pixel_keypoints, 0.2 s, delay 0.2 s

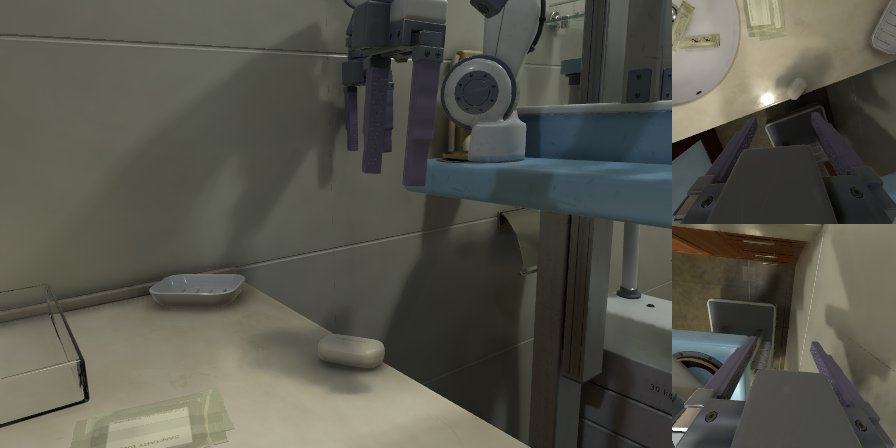R 55 -134 871, 3 98 20, -56 -15 81, 80. L 50 -53 467, -6 98 20, -33 -21 92, 80. Camera 248, -3 -98 -20

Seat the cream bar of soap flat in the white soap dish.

R530270500 L561359565534519575523563583
